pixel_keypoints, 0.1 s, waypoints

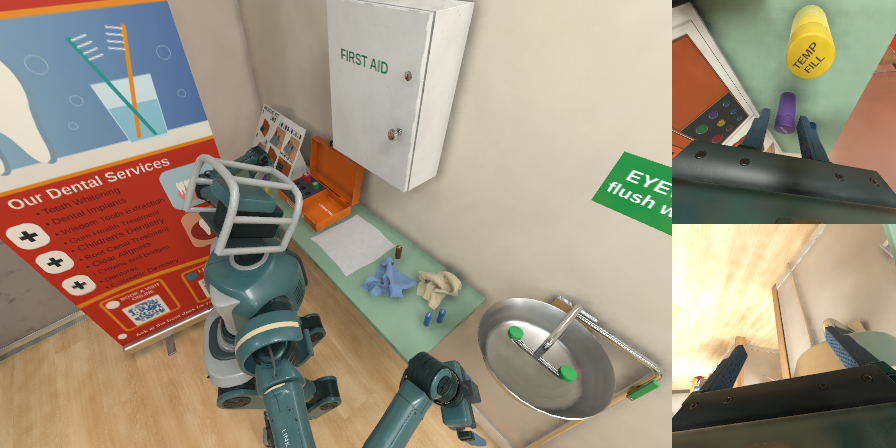R 292 396 663, 60 60 52, 7 -69 72, 110. L -368 -249 1578, -11 30 95, -96 22 -18, 39. Base. Camera 935, -4 -73 -69

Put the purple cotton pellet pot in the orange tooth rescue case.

R611746501642827501627725501 L425409500423427501431425499 B501500500
